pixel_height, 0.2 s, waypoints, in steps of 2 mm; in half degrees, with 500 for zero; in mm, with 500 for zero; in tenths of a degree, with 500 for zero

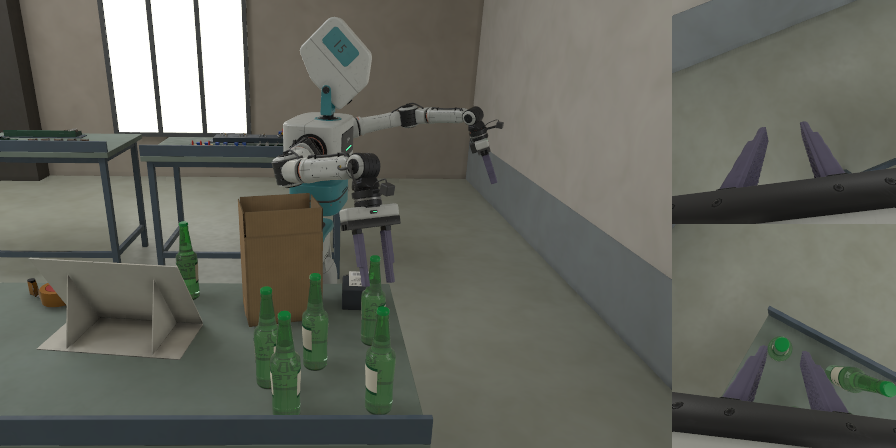R 102 518 1072, 14 92 -36, -93 0 -36, 50. L 623 520 1990, 38 92 -9, -22 0 -97, 50. Base. Camera 1592, 0 34 94, 100 -1 0

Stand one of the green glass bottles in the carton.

R376278537500500500500 L492177537500500500500 B511501501
